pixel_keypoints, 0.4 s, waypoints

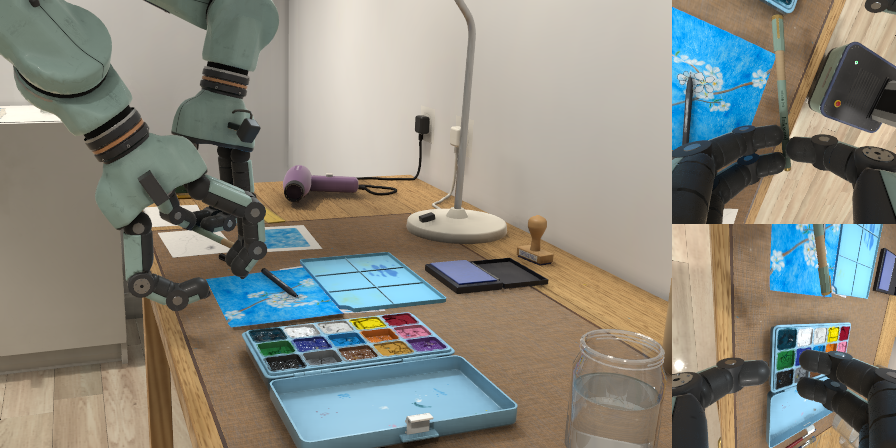R -122 62 851, 49 78 39, 81 -57 12, 27, tips 0 -26 158, 15 24 160, -15 24 160. L -184 5 1021, -23 97 13, -70 -6 -72, 1, tips 0 14 158, 15 -10 160, -15 -9 160. Camera 381, 2 -96 -26

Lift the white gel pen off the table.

R317440555363582552394550551t500500500i500500500m500500500 L377375536348502539360505533t500495497i500504498m500504498
